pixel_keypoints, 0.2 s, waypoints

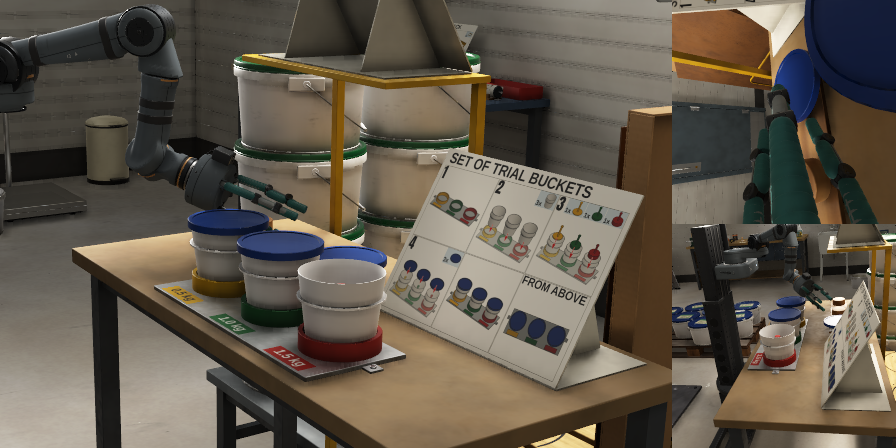R -82 -8 2071, 91 40 -13, -38 64 -67, 56. Base. Camera 606, 2 -97 -25

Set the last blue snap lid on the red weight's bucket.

R401463502466482501450522501 B500500500
